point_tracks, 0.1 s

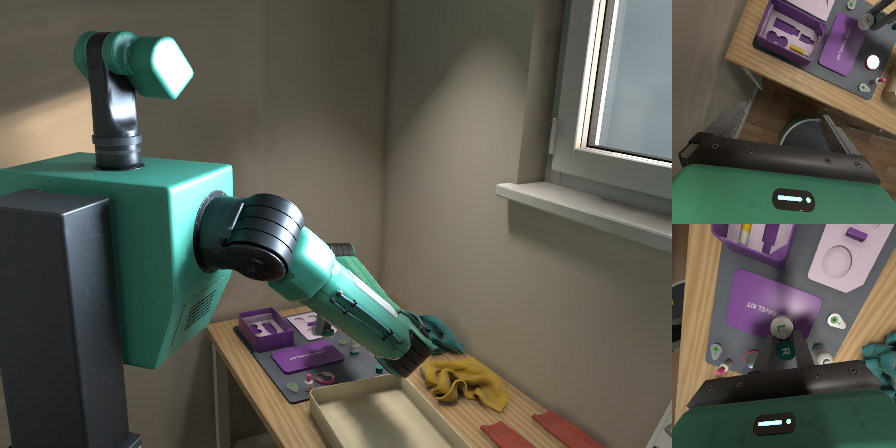R -33 272 1588, -18 91 38, 55 -22 80, 27. L -371 158 1533, 32 80 51, 65 21 -73, 110. Base. Camera 812, 2 -96 -28
0: (330.5, 286.8, 1.543)
1: (317.3, 329.9, 1.569)
2: (327.4, 323.4, 1.607)
10: (166.8, 248.3, 1.472)
11: (201.0, 292.8, 1.485)
12: (176.9, 278.3, 1.581)
base: (0.000, 0.000, 0.000)

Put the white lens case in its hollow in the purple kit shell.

0: (310.2, 281.5, 1.574)
1: (297.9, 322.7, 1.606)
2: (309.1, 317.6, 1.637)
10: (166.7, 248.4, 1.472)
11: (201.0, 292.8, 1.485)
12: (176.9, 278.3, 1.581)
